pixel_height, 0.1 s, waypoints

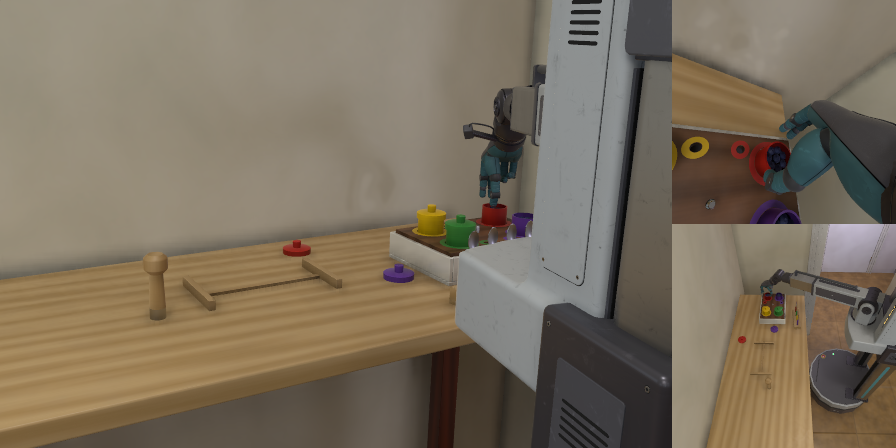R 330 346 1529, 0 100 1, 2 -1 100, 60, tips 15 10 122, 24 87 123, 6 84 123, -9 31 77, -18 31 69. Base. Camera 464, 0 26 97, 100 -2 0

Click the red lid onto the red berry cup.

R462191128500491500478t500511500i500488500m500486500r500500500l500501502 B500500500
